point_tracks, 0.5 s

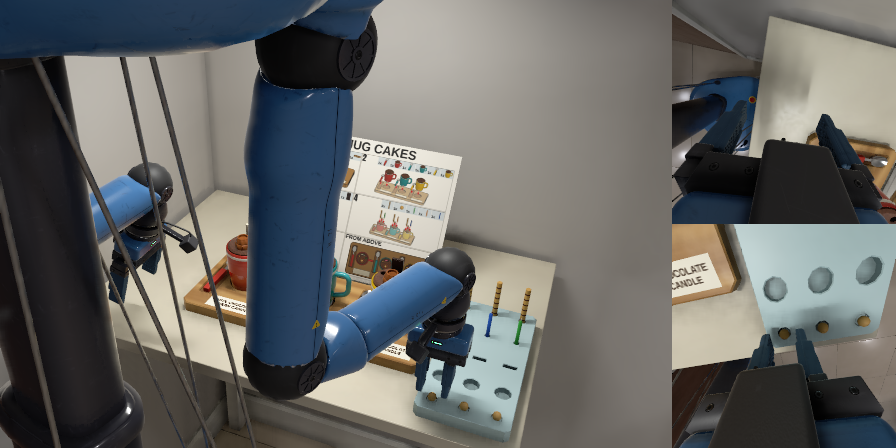R 161 263 1109, -3 86 51, 93 21 -31, 31. L -377 106 1258, -29 77 57, 34 -47 81, 94. Base. Camera 843, 3 -86 -51
0: (440.6, 325.9, 1.048)
1: (417.6, 378.5, 1.117)
2: (447.9, 387.5, 1.101)
10: (141.1, 230.6, 1.190)
11: (150.2, 264.0, 1.304)
12: (114.4, 296.8, 1.212)
base: (0.000, 0.000, 0.000)

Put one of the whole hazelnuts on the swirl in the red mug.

0: (439.6, 334.7, 1.057)
1: (416.9, 386.3, 1.126)
2: (446.9, 395.3, 1.110)
10: (141.2, 230.6, 1.190)
11: (150.3, 263.9, 1.304)
12: (114.5, 296.7, 1.212)
